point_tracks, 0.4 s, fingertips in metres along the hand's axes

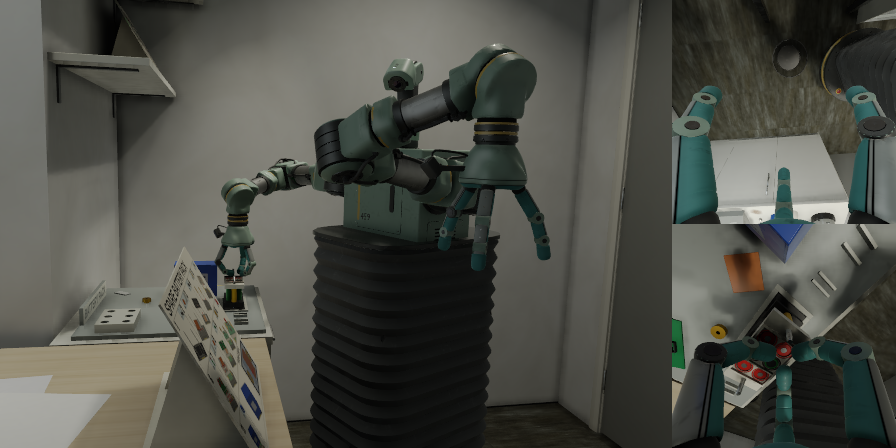R -287 150 1639, -2 99 15, 93 -3 37, 20, tips 0 -18 132, 16 9 132, -16 9 132. L 215 38 792, -3 99 13, -60 -12 79, 142, tips 0 82 147, 71 -41 147, -71 -41 147. Base. Camera 470, 3 -99 -13
0: (236.9, 233.9, 1.621)
1: (230.2, 274.8, 1.632)
2: (243.8, 273.9, 1.647)
3 thumb: (0.000, -0.018, 0.132)
4 index: (0.016, 0.009, 0.132)
5 middle: (-0.016, 0.009, 0.132)
10: (492.8, 164.4, 0.776)
11: (444.2, 241.1, 0.856)
12: (537.8, 259.8, 0.728)
13 thumb: (0.000, 0.082, 0.147)
14 index: (0.071, -0.041, 0.147)
15 middle: (-0.071, -0.041, 0.147)
base: (0.000, 0.000, 0.000)

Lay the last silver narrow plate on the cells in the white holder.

0: (237.4, 219.3, 1.617)
1: (230.3, 260.4, 1.626)
2: (244.0, 259.7, 1.641)
4 index: (0.016, 0.009, 0.133)
5 middle: (-0.015, 0.008, 0.132)
10: (493.0, 164.4, 0.776)
11: (444.3, 241.1, 0.856)
12: (537.9, 259.7, 0.728)
